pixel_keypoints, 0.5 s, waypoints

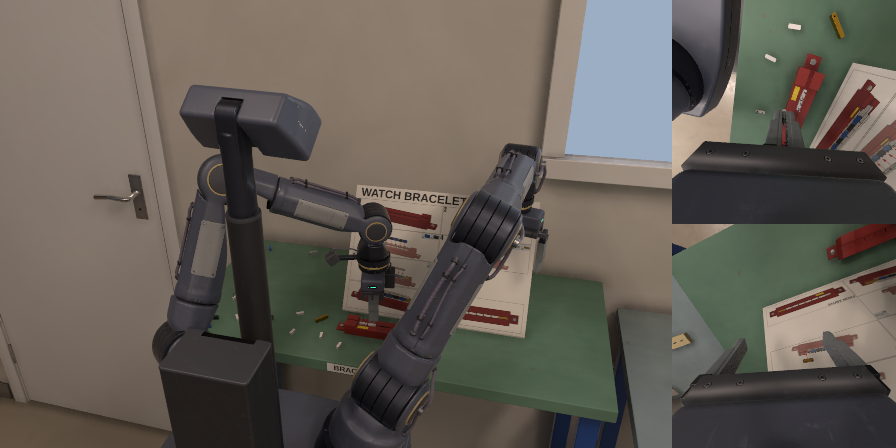R 372 75 1345, 3 89 46, -85 -22 48, 110. L 82 196 1371, 3 89 46, 10 -46 88, 5. Base. Camera 887, -3 -88 -47

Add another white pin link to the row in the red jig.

R676476500702562501642539500 L544560515545625513543632518 B500500500
